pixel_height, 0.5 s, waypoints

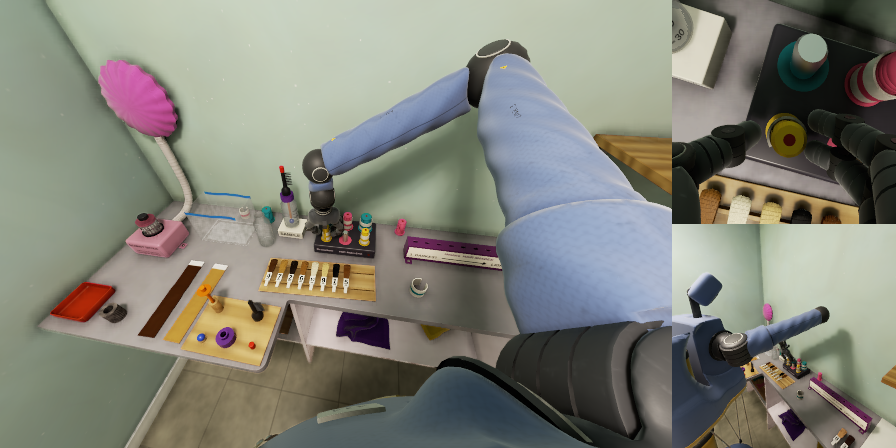R -43 651 628, -1 94 34, 100 -2 8, 40, tips 0 -32 176, 15 31 178, -15 30 177. Head -19 44. Camera 756, 0 70 71, 100 0 0

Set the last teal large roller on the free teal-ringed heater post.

R316216181496501500502t500499501i500501500m500501501
